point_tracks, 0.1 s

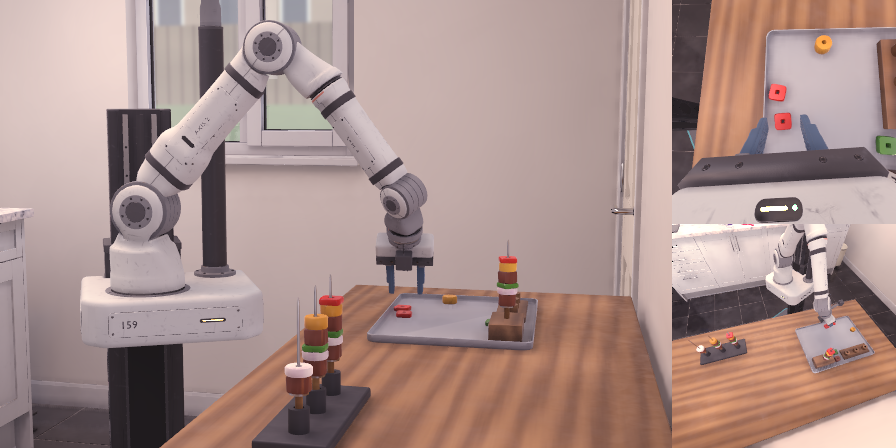R 141 126 1942, 6 80 60, 99 2 -13, 46. Base. Camera 432, 0 -99 -12
0: (403.7, 238.5, 1.871)
1: (388.7, 285.1, 1.946)
2: (421.3, 286.0, 1.938)
base: (0.000, 0.000, 0.000)

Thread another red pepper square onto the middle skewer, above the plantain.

0: (403.0, 241.9, 1.874)
1: (388.8, 288.3, 1.950)
2: (420.0, 289.2, 1.942)
